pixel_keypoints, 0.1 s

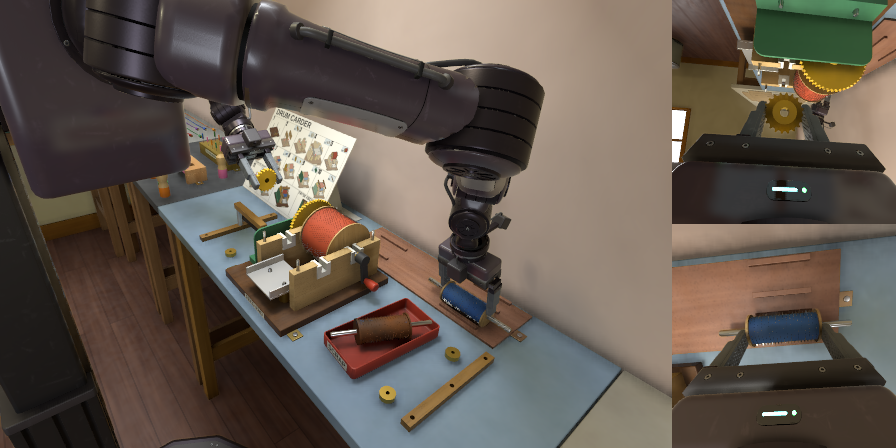R 269 144 832, 17 77 62, 61 41 -68, 101. L -156 -98 912, 49 83 -27, 79 -28 55, 47. Base. Camera 1444, 4 -87 -49

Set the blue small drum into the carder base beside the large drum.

R631538496609582490652621504 L408372500440430495420437505 B500500500
